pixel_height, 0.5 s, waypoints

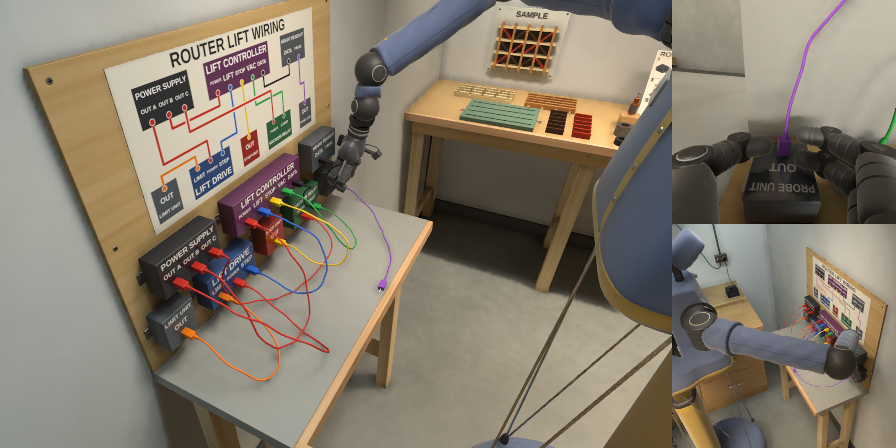R 17 667 1151, -24 97 9, -43 -2 -90, 24, tips 0 -24 158, 15 23 160, -15 23 160. Base. Camera 768, 0 58 81, 100 0 0

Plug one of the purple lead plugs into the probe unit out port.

R365179132501481495499t500500500i500500500m500500501 B500500500
